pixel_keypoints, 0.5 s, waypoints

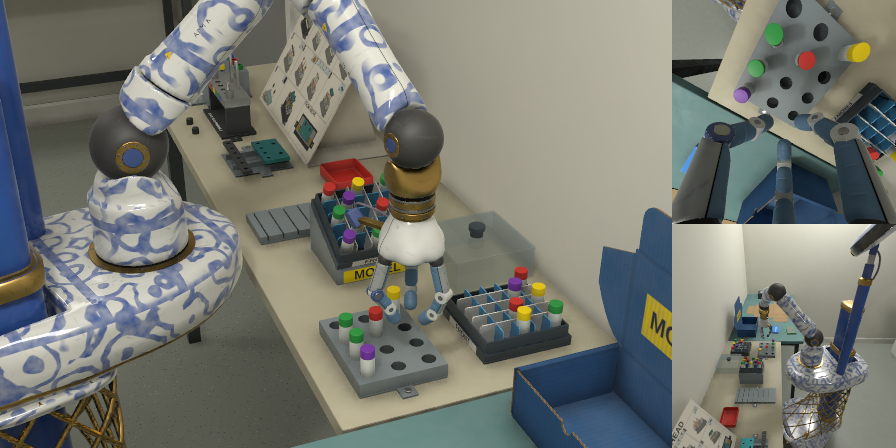R 100 116 1294, 2 88 47, 91 -21 36, 29, tips 0 -23 147, 19 11 147, -19 11 147. Base. Camera 818, -2 -88 -47

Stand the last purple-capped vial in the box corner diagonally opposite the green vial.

R532563494513682496550672492t500500500i501500500m499500500 B500500500
